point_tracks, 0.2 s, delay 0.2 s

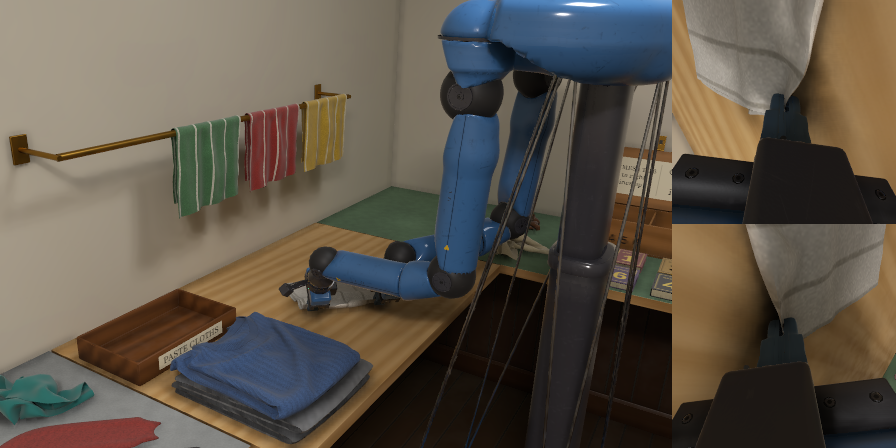R 117 201 1696, -16 55 82, -17 -84 52, 2. L -61 213 1655, -16 55 82, 17 84 -52, 3. Base. Camera 769, 2 -94 -33
0: (388.9, 276.8, 1.598)
1: (379.4, 301.9, 1.690)
2: (377.6, 294.4, 1.702)
10: (317.9, 283.0, 1.556)
11: (312.3, 308.4, 1.649)
12: (311.0, 300.6, 1.660)
base: (0.000, 0.000, 0.000)

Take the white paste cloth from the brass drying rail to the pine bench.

0: (388.9, 277.1, 1.597)
1: (379.4, 301.8, 1.691)
2: (377.8, 295.1, 1.701)
10: (318.5, 284.4, 1.550)
11: (312.8, 309.3, 1.644)
12: (311.6, 302.4, 1.654)
